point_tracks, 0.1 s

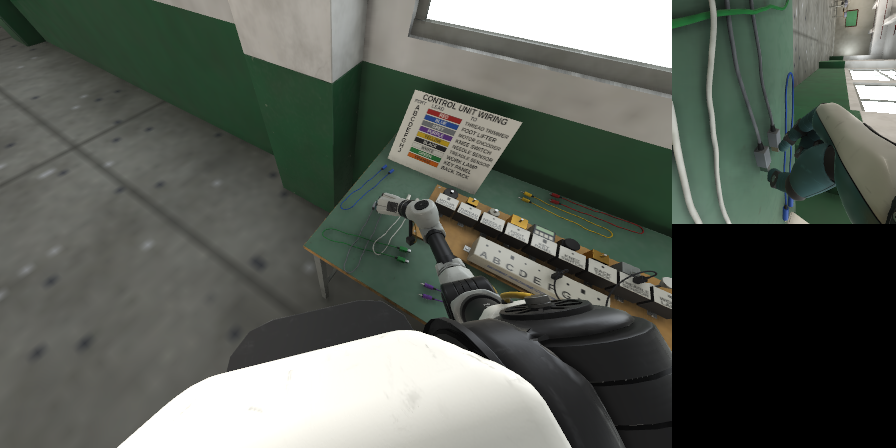R 197 -72 904, 13 -19 97, -98 -15 10, 13, tips 15 27 125, 15 67 126, 7 44 74, -10 40 66, -21 39 60. Base. Head -12 57. Camera 762, 0 -54 -84
0: (386.8, 209.1, 0.788)
1: (388.0, 205.8, 0.903)
2: (379.7, 204.6, 0.906)
3: (0.015, 0.027, 0.125)
4: (0.015, 0.067, 0.126)
5: (0.007, 0.044, 0.074)
6: (-0.010, 0.040, 0.066)
7: (-0.021, 0.039, 0.060)
base: (0.000, 0.000, 0.000)
head: (-0.215, 1.002)

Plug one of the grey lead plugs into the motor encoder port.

0: (385.6, 211.1, 0.800)
1: (387.1, 207.6, 0.915)
2: (378.9, 206.4, 0.918)
3: (0.016, 0.028, 0.124)
4: (0.015, 0.066, 0.126)
6: (-0.010, 0.040, 0.065)
